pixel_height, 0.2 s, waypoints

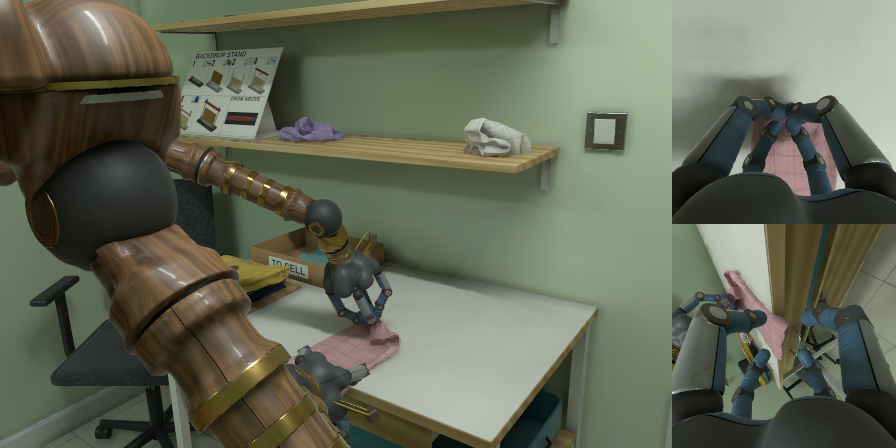R -35 605 954, 20 53 83, -89 45 -7, 73, tips 0 -46 179, 46 0 179, 0 46 179, -46 0 179. L 59 579 1224, 35 91 22, 93 -37 5, 4, tips 0 12 175, 11 3 173, -2 -12 174, -12 0 175. Base. Camera 617, -1 28 96, 100 4 0

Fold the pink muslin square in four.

R330391005500503497502t500499500i500500500m500500500r500500500 L370315038500500500496t500485491i478496485m501524483r525500482 B500500500
